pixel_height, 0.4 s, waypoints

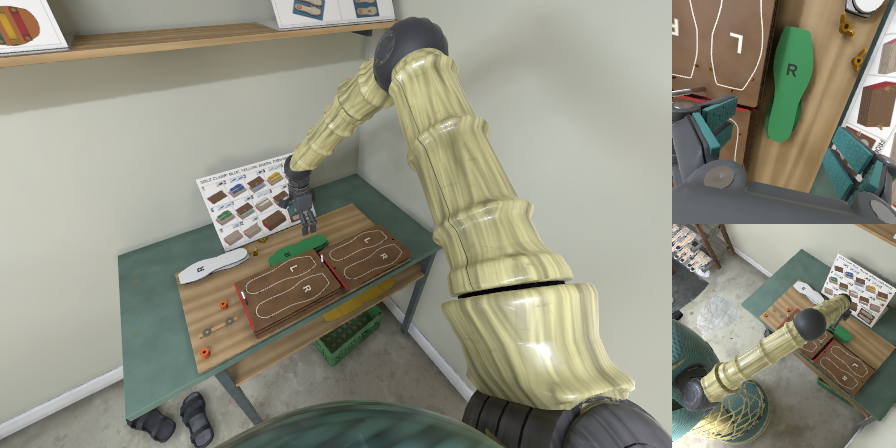R -124 680 751, -3 100 1, -48 -2 88, 112. Base. Camera 844, 0 68 74, 100 0 0

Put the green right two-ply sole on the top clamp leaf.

R302228124498493498501 B500500500
